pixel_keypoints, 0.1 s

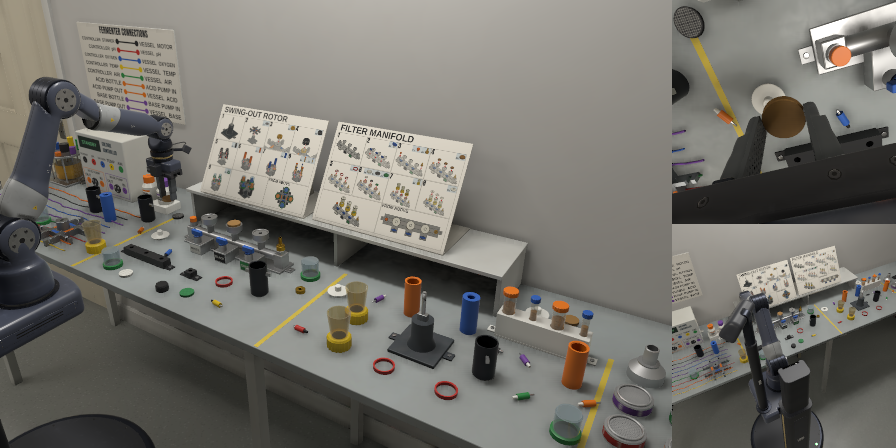R -541 -94 1846, 1 90 44, 84 23 -49, 39. Base. Camera 853, -1 -90 -43

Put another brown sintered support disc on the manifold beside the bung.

R341407490341457488352462491 B500500500
